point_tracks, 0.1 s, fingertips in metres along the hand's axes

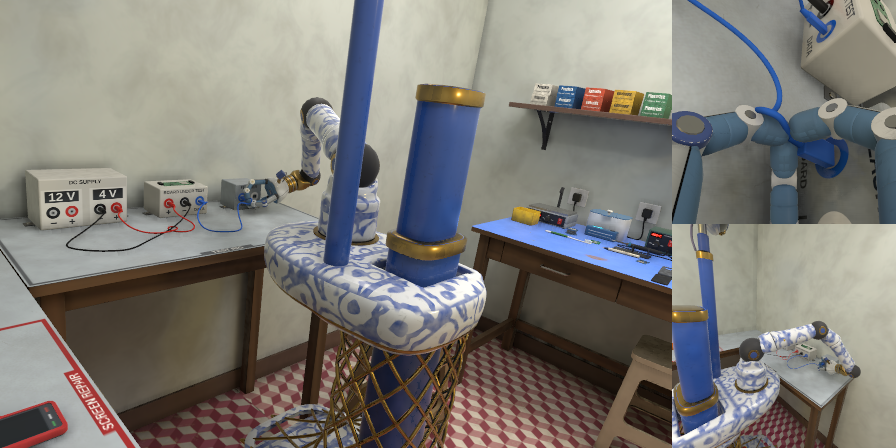R -292 -72 1524, -80 39 -45, -60 -45 66, 2, tips 0 -4 133, 11 6 132, -8 5 132. Base. Camera 417, 12 -96 -27
0: (277.1, 187.7, 1.579)
1: (247.2, 202.2, 1.517)
2: (244.1, 199.5, 1.531)
3 thumb: (0.000, -0.004, 0.133)
4 index: (0.011, 0.006, 0.132)
5 middle: (-0.008, 0.005, 0.132)
base: (0.000, 0.000, 0.000)

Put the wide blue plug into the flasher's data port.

0: (277.4, 187.5, 1.579)
1: (249.5, 203.8, 1.508)
2: (242.4, 197.5, 1.541)
3 thumb: (0.000, -0.025, 0.143)
4 index: (0.027, 0.015, 0.143)
5 middle: (-0.026, 0.015, 0.144)
